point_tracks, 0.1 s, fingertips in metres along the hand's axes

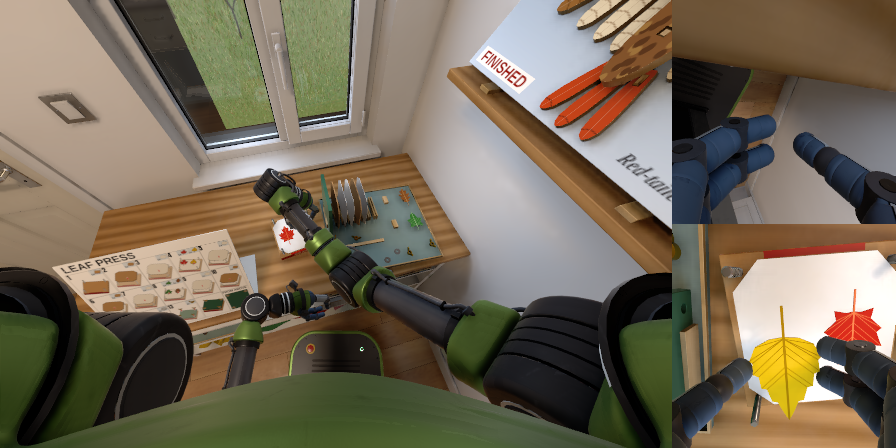R -124 -11 836, -3 53 85, -92 32 -24, 45, tips 0 -31 145, 12 31 147, -12 30 146. L -42 285 754, 56 43 70, 74 -65 -19, 12, tips 0 15 145, 12 -14 146, -12 -14 146. Base. Head 1 59. Camera 1598, 0 -52 -85
0: (298.1, 200.2, 0.734)
1: (309.8, 217.4, 0.844)
2: (293.3, 222.9, 0.828)
3 thumb: (0.000, -0.031, 0.145)
4 index: (0.012, 0.031, 0.147)
5 middle: (-0.012, 0.030, 0.146)
10: (298.2, 301.1, 0.669)
11: (325.9, 305.0, 0.751)
12: (318.9, 310.5, 0.757)
13 thumb: (0.000, 0.015, 0.145)
14 index: (0.012, -0.014, 0.146)
15 middle: (-0.012, -0.014, 0.146)
base: (0.000, 0.000, 0.000)
head: (0.009, 1.022)

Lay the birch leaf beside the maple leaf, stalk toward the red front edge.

0: (297.9, 200.3, 0.737)
1: (309.9, 217.3, 0.845)
2: (294.2, 222.5, 0.832)
3 thumb: (0.000, -0.029, 0.145)
4 index: (0.012, 0.029, 0.146)
15 middle: (-0.012, -0.013, 0.146)
head: (0.010, 1.022)
